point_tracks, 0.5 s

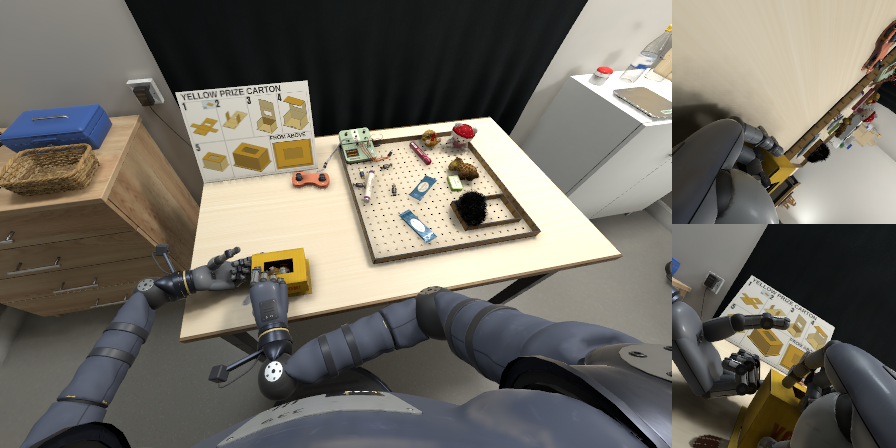R -181 147 618, -27 -11 96, -13 -98 -15, 33, tips 15 15 124, 15 83 125, 7 44 72, -10 41 64, -21 39 58. L -216 73 631, 85 -48 -22, -36 -23 -90, 53, tips 15 -1 124, 15 -94 126, 7 -43 74, -10 -40 66, -22 -39 60. Head -7 54. Camera 1390, 0 -58 -81
0: (259.9, 304.5, 0.503)
1: (262.3, 294.1, 0.622)
2: (258.5, 273.4, 0.614)
3: (0.015, 0.015, 0.124)
4: (0.015, 0.083, 0.125)
5: (0.007, 0.044, 0.072)
6: (-0.010, 0.041, 0.064)
7: (-0.021, 0.039, 0.058)
10: (211.7, 274.0, 0.657)
11: (237.3, 250.6, 0.598)
12: (257.1, 254.4, 0.663)
13: (0.015, -0.001, 0.124)
14: (0.015, -0.094, 0.126)
15: (0.007, -0.043, 0.074)
16: (-0.010, -0.040, 0.066)
17: (-0.022, -0.039, 0.060)
head: (-0.128, 0.949)

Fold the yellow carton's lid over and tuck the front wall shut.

0: (260.3, 306.2, 0.479)
1: (263.6, 298.6, 0.599)
2: (258.4, 269.5, 0.588)
3: (0.015, -0.001, 0.124)
4: (0.015, 0.096, 0.125)
5: (0.007, 0.044, 0.073)
6: (-0.010, 0.041, 0.065)
7: (-0.022, 0.039, 0.060)
10: (204.7, 273.1, 0.658)
11: (229.5, 249.4, 0.600)
12: (250.1, 253.6, 0.665)
14: (0.014, -0.092, 0.126)
16: (-0.010, -0.040, 0.067)
